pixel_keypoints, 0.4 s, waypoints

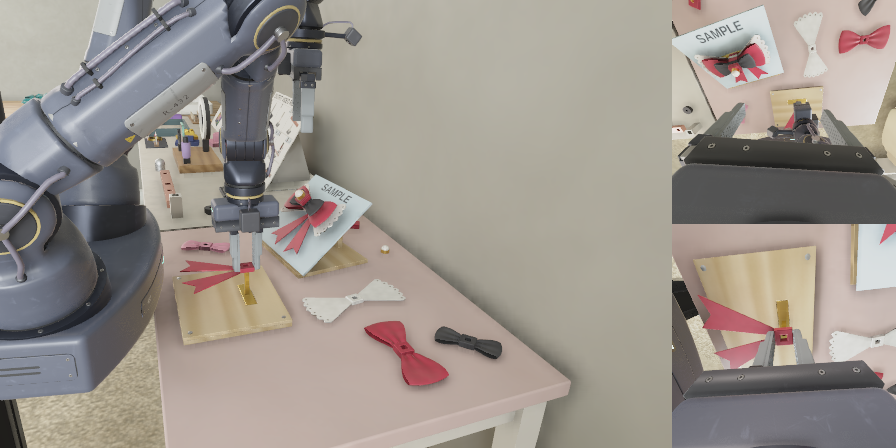R -163 71 876, -5 93 36, 93 -9 36, 25. L -61 -188 867, -5 93 36, 19 36 -91, 110. Base. Camera 467, 5 -93 -36

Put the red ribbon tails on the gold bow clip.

R409471505405564509415562499 L467238500470353500461335500 B500500500
